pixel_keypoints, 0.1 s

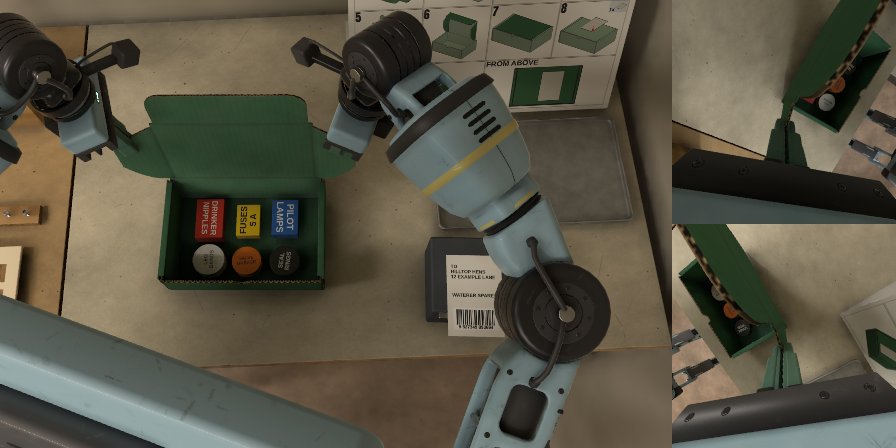R 4 -106 880, -23 33 91, 30 -87 39, 2. L -277 -106 885, 25 33 91, 28 87 -40, 2. Base. Camera 978, -1 -33 -94

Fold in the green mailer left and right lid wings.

R517340487493401495501388491 L244341486299401495293388491 B500500500
